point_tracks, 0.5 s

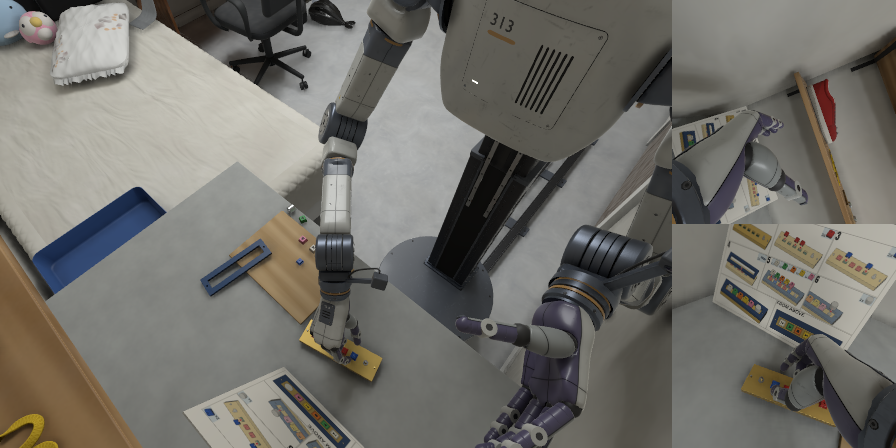R 32 261 774, 39 66 65, -50 74 -45, 14, tips 15 26 124, 15 67 126, 6 43 68, -10 41 60, -22 40 55. L 139 155 352, -98 9 -19, -14 -95 29, 96, tips 15 12 123, 21 -106 124, 4 -106 125, -13 -107 122, -28 -104 102. Base. Camera 1642, -3 -53 -85
0: (327.6, 320.3, 0.697)
1: (354.4, 341.2, 0.782)
2: (346.6, 355.6, 0.767)
3: (0.015, 0.026, 0.124)
4: (0.015, 0.067, 0.126)
5: (0.006, 0.043, 0.068)
6: (-0.010, 0.041, 0.060)
7: (-0.022, 0.040, 0.055)
10: (589.7, 366.3, 0.374)
11: (467.0, 324.3, 0.368)
12: (498.7, 456.2, 0.335)
13: (0.015, 0.012, 0.123)
14: (0.021, -0.106, 0.124)
15: (0.004, -0.106, 0.125)
16: (-0.013, -0.107, 0.122)
17: (-0.028, -0.104, 0.102)
base: (0.000, 0.000, 0.000)

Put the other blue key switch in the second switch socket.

0: (303.4, 273.3, 0.733)
1: (330.9, 299.7, 0.817)
2: (321.9, 312.2, 0.802)
3: (0.016, 0.026, 0.124)
5: (0.007, 0.043, 0.072)
6: (-0.010, 0.041, 0.063)
7: (-0.021, 0.039, 0.059)
10: (589.6, 366.0, 0.374)
11: (466.9, 324.2, 0.369)
12: (498.6, 456.0, 0.335)
